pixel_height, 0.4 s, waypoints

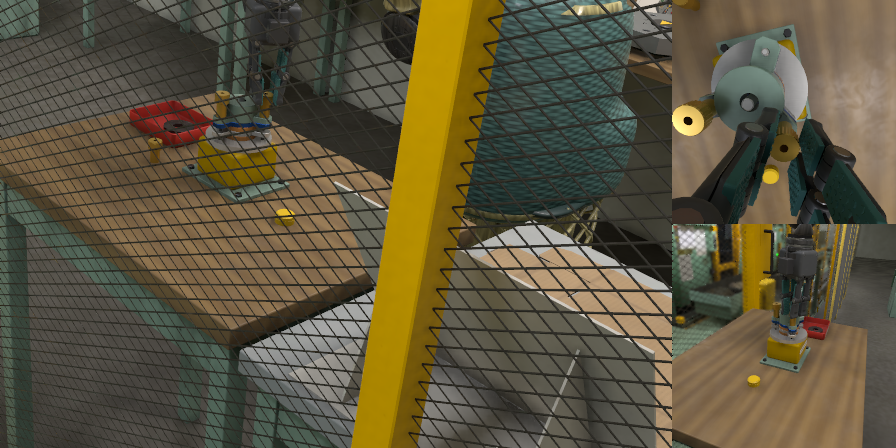R -51 552 1508, 0 100 0, 96 0 27, 20. Camera 726, 5 46 89, 99 -12 0

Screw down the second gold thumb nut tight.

R266089174500500500512
